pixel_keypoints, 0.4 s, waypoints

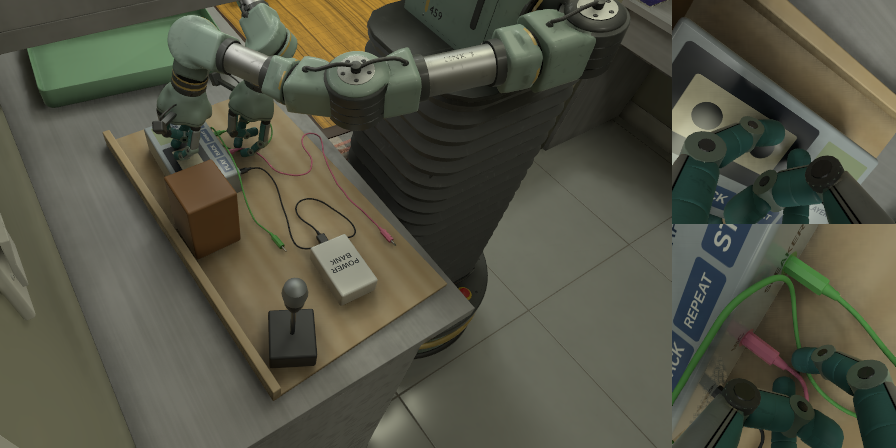R -206 -163 1076, -37 71 60, 74 -17 65, 23, tips 0 28 102, 14 7 146, -14 8 146. L -306 -147 989, -34 62 71, -92 -6 -39, 23, tips 0 -28 102, 14 0 145, -15 5 145. Base. Camera 1578, 10 -61 -79

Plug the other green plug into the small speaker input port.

R418301487391377486412374490t500500500i501500500m500500500 L367297470350382464374376475t500500500i499493502m501488502 B500500500
